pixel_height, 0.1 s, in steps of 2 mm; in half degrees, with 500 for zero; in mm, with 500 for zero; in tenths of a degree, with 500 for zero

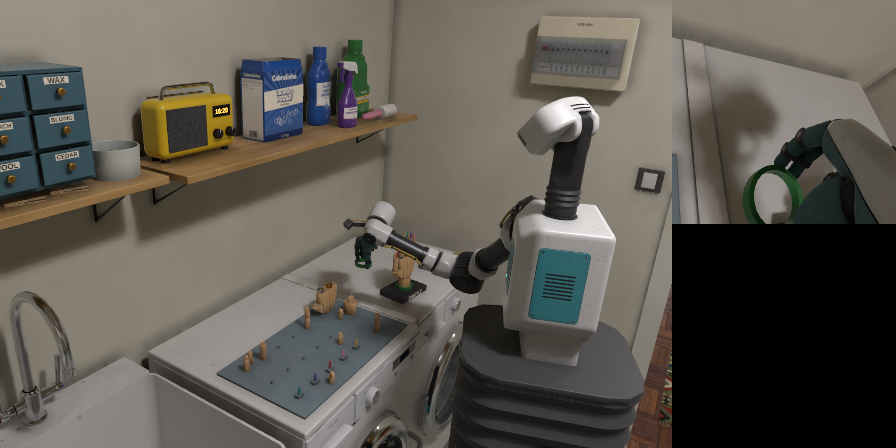R 116 759 1674, 1 100 -1, -27 1 96, 54, tips 15 12 124, 24 81 126, 6 80 126, -10 41 60, -22 40 55. Base. Camera 1761, 1 35 94, 100 -3 0

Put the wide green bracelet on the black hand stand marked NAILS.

R359260496501500500485t500504500i500499500m500496500r500500501l500500500 B500500500
